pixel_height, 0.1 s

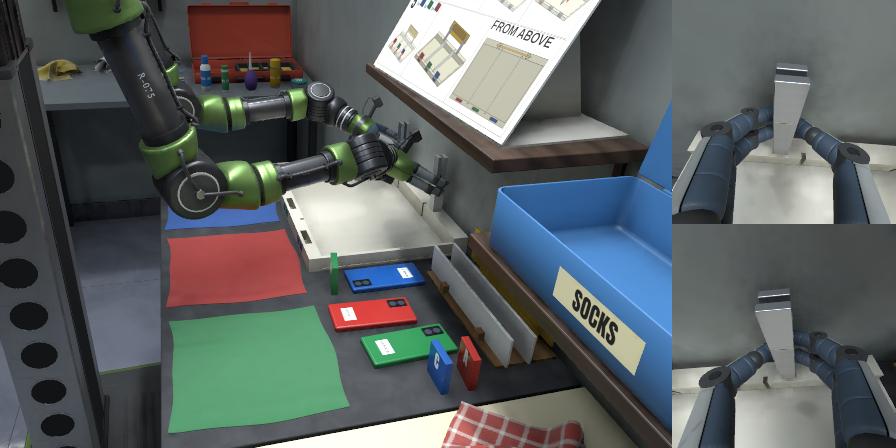R 241 516 1174, 85 46 24, 27 2 -96, 16, tips 0 -17 145, 12 16 146, -12 16 146. L 181 516 1396, 86 46 23, 26 1 -97, 16, tips 0 17 144, 12 -16 146, -12 -16 146. Base. Camera 625, 2 47 88, 100 -3 0

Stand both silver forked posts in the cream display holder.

R436180112500500501485t500519492i500485494m500485494 L400144111500500501485t500482492i500516493m500515494 B500500500
